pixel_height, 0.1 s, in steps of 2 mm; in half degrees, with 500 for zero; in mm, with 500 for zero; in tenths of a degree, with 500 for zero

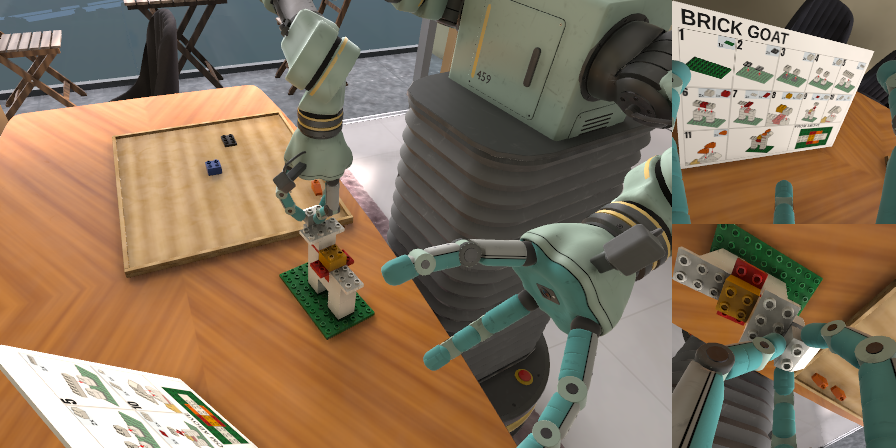R -12 442 543, -2 100 3, -54 -3 84, 22, tips 0 -7 146, 21 12 146, -22 13 146. L 100 296 194, -83 39 -41, -54 -76 36, 142, tips 0 82 147, 71 -41 147, -71 -41 147. Base. Camera 1345, 3 65 76, 100 -4 0

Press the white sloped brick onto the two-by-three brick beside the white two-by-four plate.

R314212451501500500485t500502499i490498496m510498497 L451356525 B500500500
